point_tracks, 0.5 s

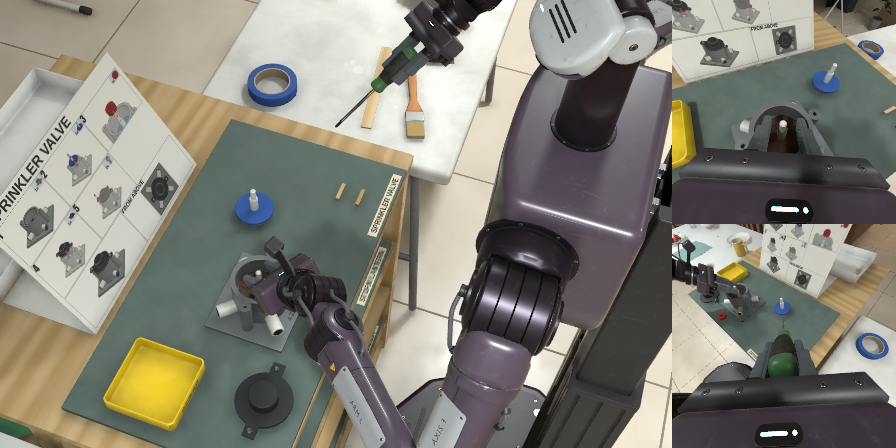R 106 -277 1628, -70 63 32, -42 -74 53, 29. L -131 88 1565, -51 -12 85, 76 -52 39, 35. Base. Camera 1434, 1 -58 -81
0: (442.9, 23.0, 1.589)
1: (400.0, 78.8, 1.615)
2: (387.6, 61.3, 1.641)
10: (292.0, 285.7, 1.463)
11: (272.0, 265.0, 1.575)
12: (246.8, 282.0, 1.554)
base: (0.000, 0.000, 0.000)

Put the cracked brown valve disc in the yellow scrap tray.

0: (442.9, 23.0, 1.589)
1: (396.3, 73.5, 1.623)
2: (391.1, 66.2, 1.633)
10: (291.3, 286.3, 1.464)
11: (263.8, 270.4, 1.570)
12: (254.6, 276.5, 1.563)
